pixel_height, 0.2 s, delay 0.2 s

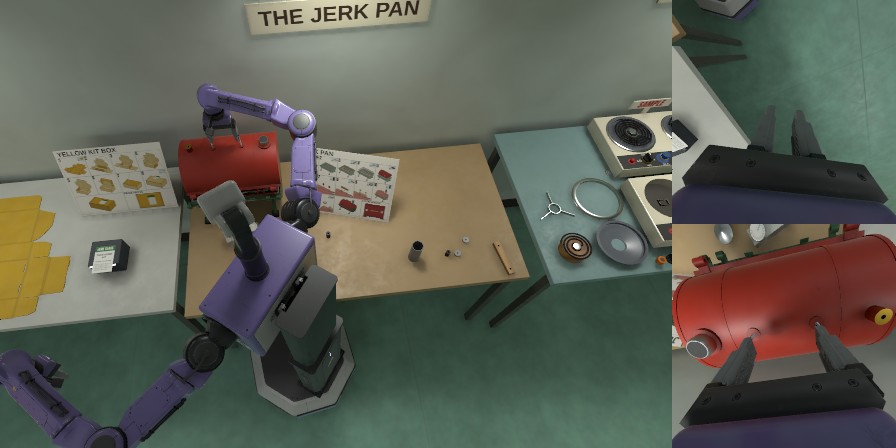R -429 1201 1041, -1 100 1, -99 -1 -12, 83. L -822 1278 179, 0 100 0, -45 0 -89, 25. Base. Camera 1591, 0 88 48, 100 0 0

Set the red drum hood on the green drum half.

R224140373500501499511 L058380313500500500500 B500500500
